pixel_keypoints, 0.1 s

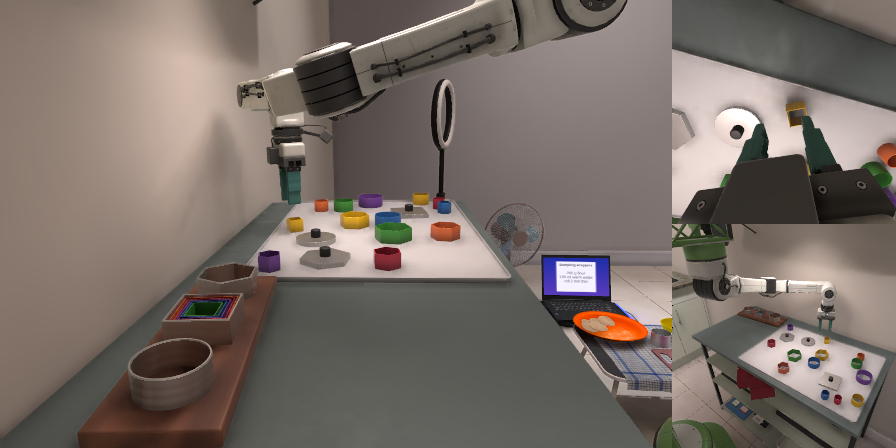R -102 -62 1070, 3 97 24, -36 -22 91, 44. Base. Camera 289, -3 -97 -25

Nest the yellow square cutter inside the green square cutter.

R453393523461474524453466522 B500500500
